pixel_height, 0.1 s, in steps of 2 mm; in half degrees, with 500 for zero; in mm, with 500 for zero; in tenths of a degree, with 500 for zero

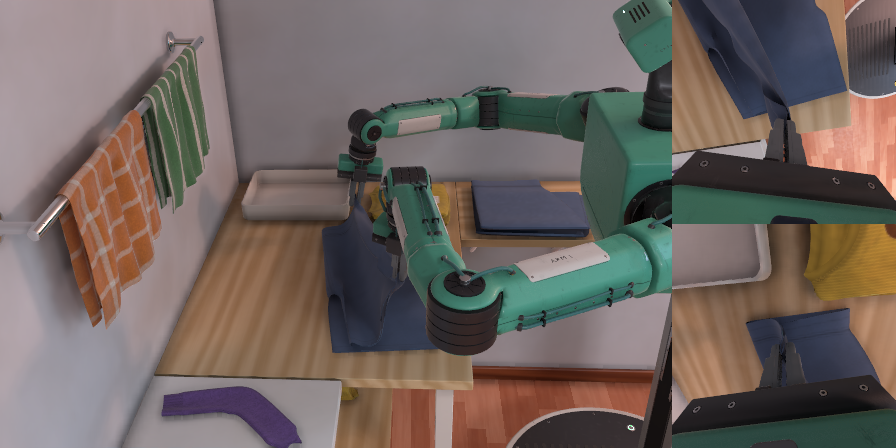R -2 915 1641, -17 99 0, 99 17 0, 6. L 82 842 1204, -7 99 9, 87 10 -47, 3. Base. Camera 1807, -3 51 86, 100 6 0

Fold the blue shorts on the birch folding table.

R359203442500500505501 L412280472502507505497 B500500500
